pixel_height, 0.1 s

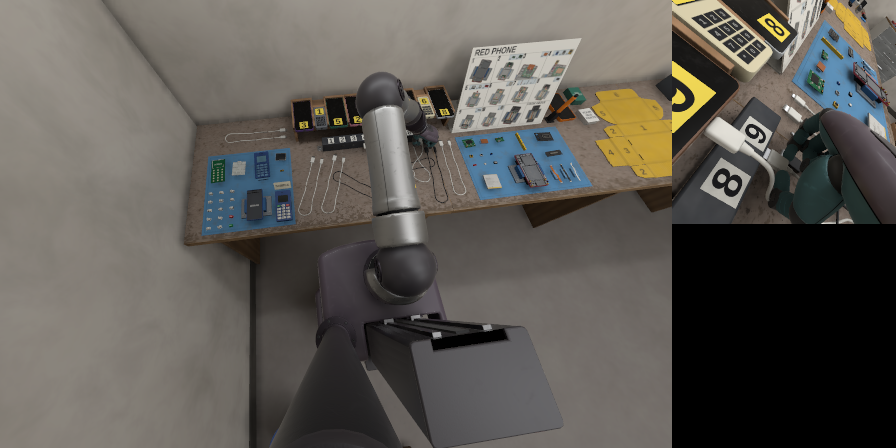R 367 778 663, 3 100 1, 99 -3 17, 4, tips 18 33 106, 18 60 108, 7 45 63, -10 43 56, -22 42 51. Base. Camera 793, 0 93 36, 100 0 0

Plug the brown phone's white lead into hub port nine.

R420144015500500497496t501512494i502489494m500500500r500500500l500500500
